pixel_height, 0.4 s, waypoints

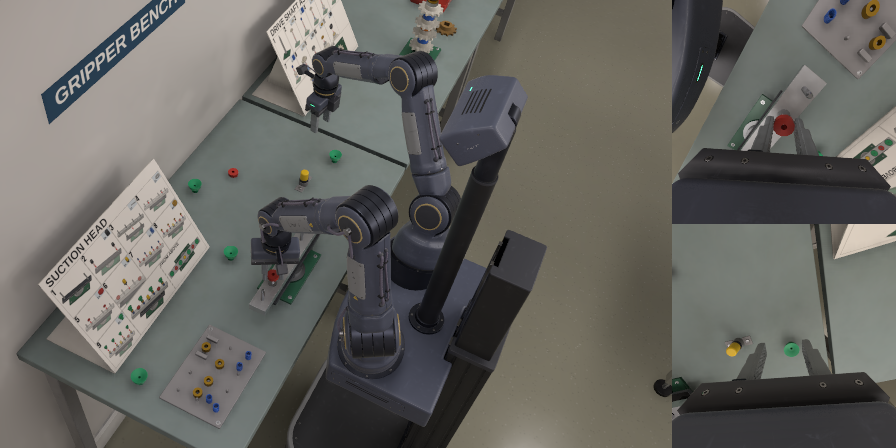R 123 1438 1534, 0 100 1, 57 -1 82, 51. L 15 1448 998, 0 100 0, -99 0 -11, 28. Base. Camera 1571, 9 77 63, 99 -12 0

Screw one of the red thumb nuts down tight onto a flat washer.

R320122132 L272276112500500500472 B500500500
